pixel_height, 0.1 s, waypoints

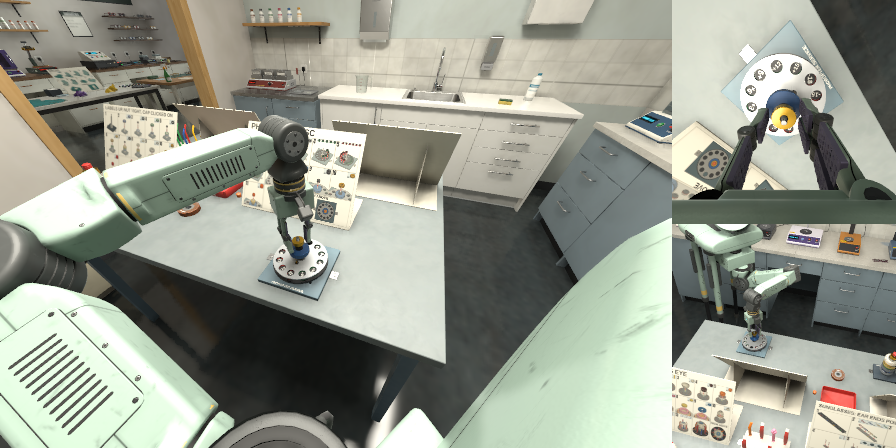R -95 387 402, -1 100 0, -87 -1 -50, 38. Base. Head -34 40. Camera 493, 0 64 76, 100 0 0

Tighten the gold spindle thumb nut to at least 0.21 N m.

R297238106501393500500 B500500500 E503499
